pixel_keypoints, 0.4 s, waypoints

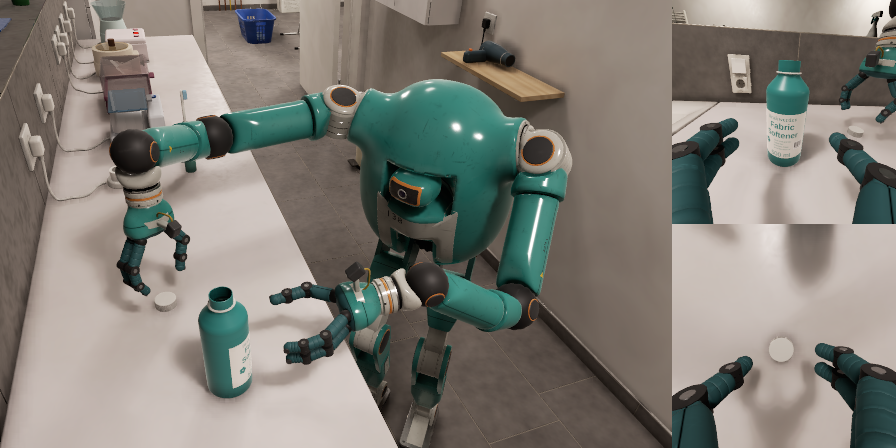R -318 91 936, 2 88 47, -58 39 -71, 68, tips 0 -43 145, 12 42 146, -12 42 146. L -76 154 798, -95 24 -18, -29 -54 79, 100, tips 0 59 146, 12 -58 147, -12 -58 147. Camera 686, 4 -83 -56

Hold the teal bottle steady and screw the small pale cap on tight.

R315495491345558504303597502t500499501i500500500m500500500 L515624506434616502453700499t500500500i500500500m500500500
